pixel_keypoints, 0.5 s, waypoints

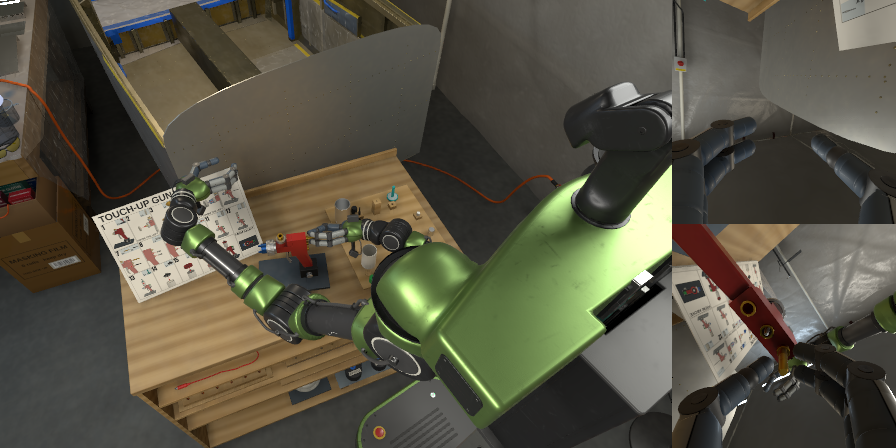R -64 32 1222, -98 12 -13, 17 36 -92, 18, tips 0 -18 146, 12 17 147, -12 16 146. L -307 -158 1160, 55 -59 59, -84 -40 37, 51, tips 0 34 145, 12 -33 146, -12 -34 146. Base. Camera 2066, -1 -61 -79

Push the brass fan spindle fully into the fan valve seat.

R525507502484509505486519499t500499500i500500500m500501500 L355448500379407499396418501t500500500i500500500m500500500 B500500500
